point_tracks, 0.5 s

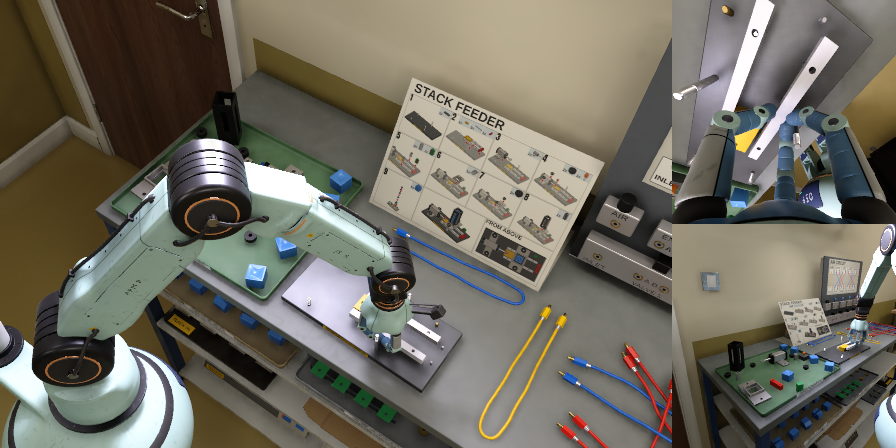R 94 214 1288, 2 58 81, -61 65 -45, 8, tips 0 -18 146, 7 7 143, -6 7 144. Base. Camera 2104, -1 -60 -80
0: (386.5, 304.6, 1.191)
1: (388.3, 329.4, 1.295)
2: (379.8, 340.3, 1.282)
3: (0.000, -0.018, 0.146)
4: (0.007, 0.007, 0.143)
5: (-0.006, 0.007, 0.144)
base: (0.000, 0.000, 0.000)

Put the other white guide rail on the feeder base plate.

0: (386.0, 307.4, 1.200)
1: (386.6, 333.4, 1.303)
2: (380.7, 340.9, 1.294)
3: (0.000, -0.004, 0.139)
4: (0.000, -0.001, 0.138)
5: (0.001, -0.003, 0.138)
